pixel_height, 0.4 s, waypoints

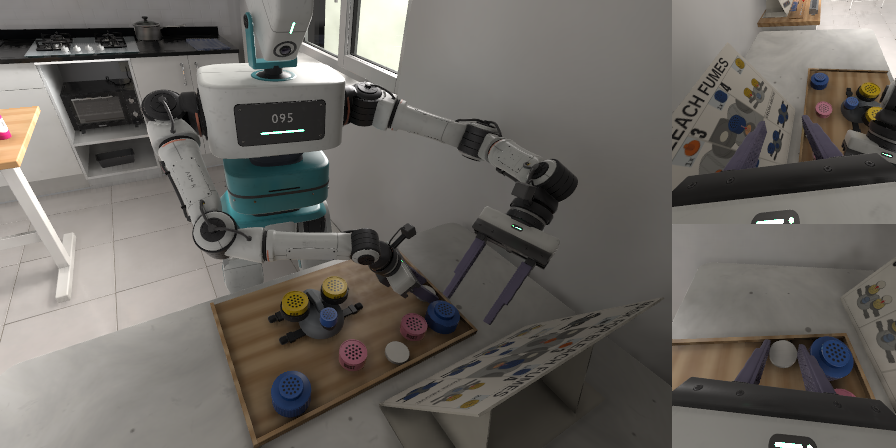R 263 646 597, 69 70 20, 28 0 -96, 51. L 259 464 399, -52 69 -50, -70 0 72, 66. Base. Camera 673, 3 60 80, 100 -5 0

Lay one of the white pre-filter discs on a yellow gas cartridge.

R380280088500514500498 L468303209 B500500500
